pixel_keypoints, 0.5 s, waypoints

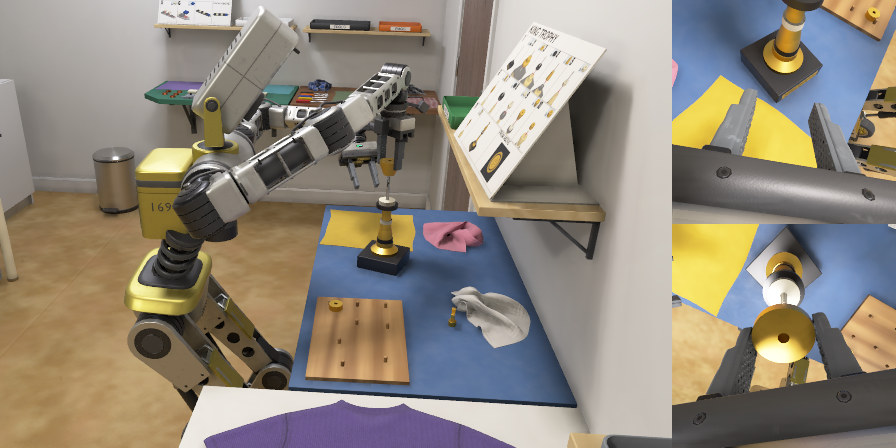R 133 -153 1507, -3 91 40, 61 34 -72, 49. L 84 -113 1684, 22 89 -40, -95 10 -29, 47. Base. Camera 751, 2 -91 -41

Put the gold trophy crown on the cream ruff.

R555338501544404499561414502 L519384500518439500540436500 B500500500
